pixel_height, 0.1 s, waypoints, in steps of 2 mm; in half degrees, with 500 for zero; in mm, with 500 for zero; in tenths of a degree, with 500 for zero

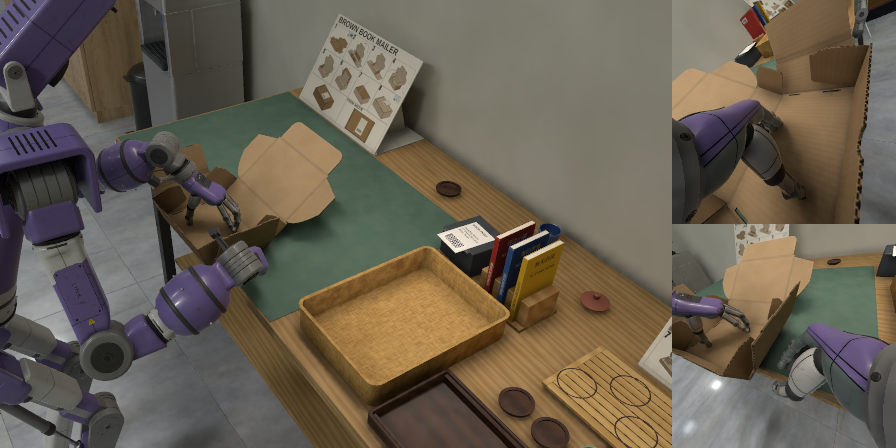R -194 1041 1191, -55 74 38, 69 16 70, 21, tips 15 29 124, 21 64 125, 4 66 125, -12 68 121. L -271 1076 1402, 2 100 0, -99 2 17, 96, tips 16 8 123, 21 -106 124, 4 -106 125, -13 -107 122. Base. Camera 1894, 2 60 80, 100 -4 0

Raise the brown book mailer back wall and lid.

R263253433502526523505t500497501i500502501m500501501r500500500 L210224407499500499500t500500499i501499499m500499500r500499500 B500500500
